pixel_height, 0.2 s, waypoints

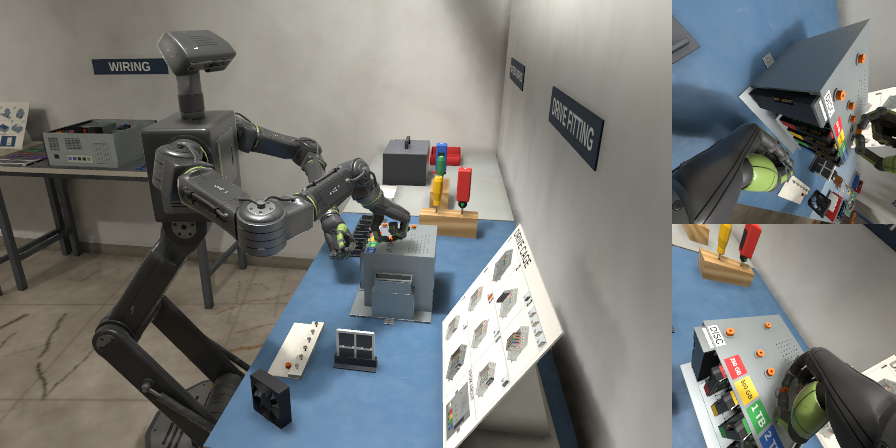R 125 517 1171, 0 100 0, 95 0 31, 1, tips 18 35 106, 19 57 107, 6 45 64, -10 42 57, -22 41 52. L 5 565 1257, -6 -4 -100, -53 -85 7, 0, tips 15 -44 124, 21 -54 125, 4 -51 125, -13 -51 121, -28 -53 109. Base. Camera 676, -1 37 93, 100 3 0

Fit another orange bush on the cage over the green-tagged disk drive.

R390242159500500500499t501502500i501496498m500500500r500500500l500500500 L342247111t500496499i500502499m500501500r500500500l500500500 B500500500
